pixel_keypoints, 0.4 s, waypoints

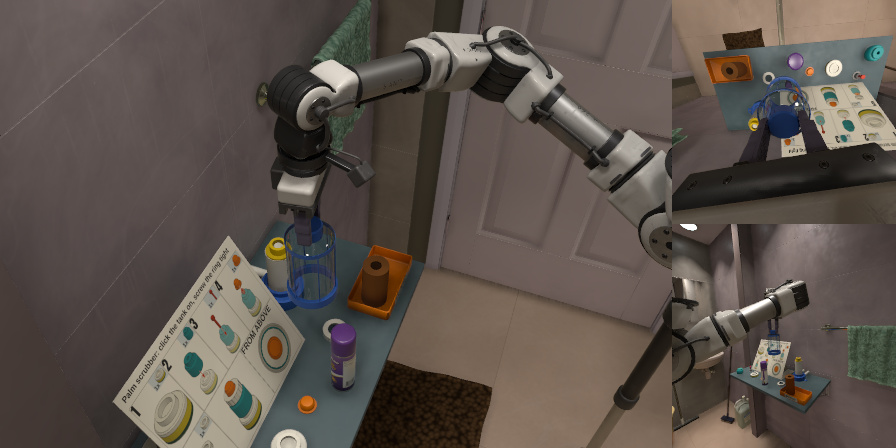R -40 3 974, 1 70 71, -23 70 -68, 39. Camera 1037, 0 -70 -72

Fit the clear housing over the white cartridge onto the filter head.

R432338603438414589440444599
